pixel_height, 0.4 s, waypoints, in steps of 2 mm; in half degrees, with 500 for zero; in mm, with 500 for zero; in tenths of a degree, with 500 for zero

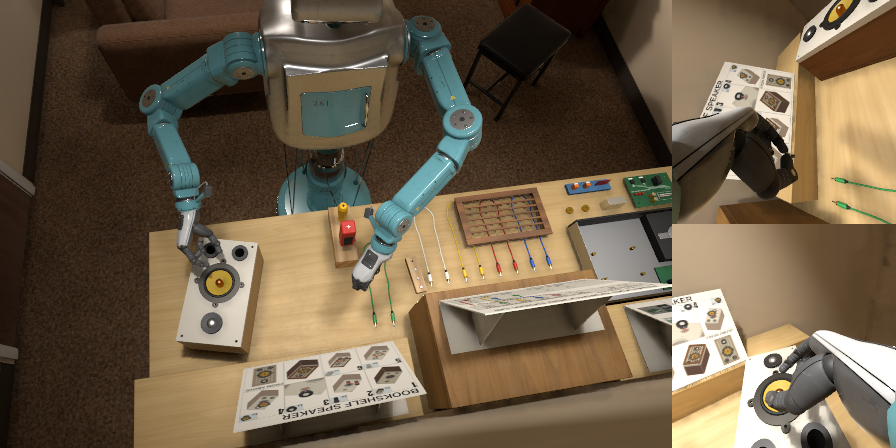R -287 1169 385, 61 64 -46, -59 0 -80, 20, tips 15 22 124, 16 71 125, 6 43 74. L 132 1177 322, 19 97 -17, 66 0 75, 0, tips 17 -35 107, 19 -54 108, 6 -44 67. Base. Camera 2238, 4 92 38, 100 -4 0

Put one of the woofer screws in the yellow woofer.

R211256534500500500501t500500500i500500500m500500500 L367281531500500500501t500497499i500502499m500500500 B501497495
